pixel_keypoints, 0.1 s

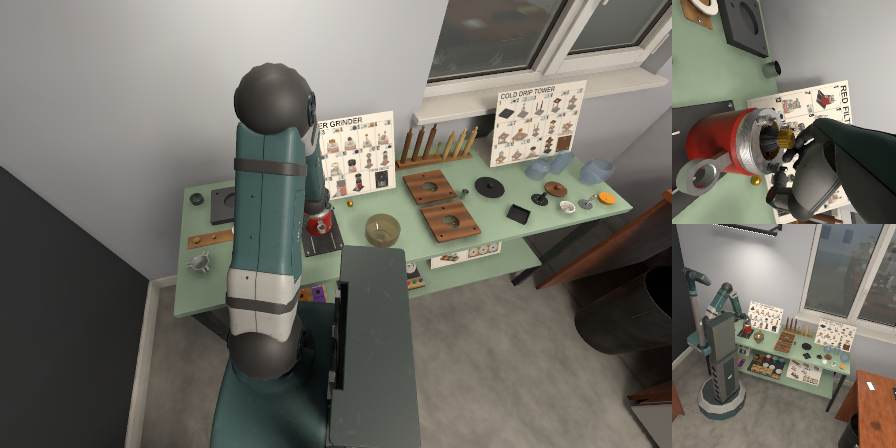R -24 -73 935, 48 29 83, -46 -72 52, 8, tips 17 31 106, 18 63 108, 7 43 72. Base. Head -86 54. Camera 861, 0 -58 -81

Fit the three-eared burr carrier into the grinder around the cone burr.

R472444498494470498490461498t500500500i500500500m500500502 B500500500
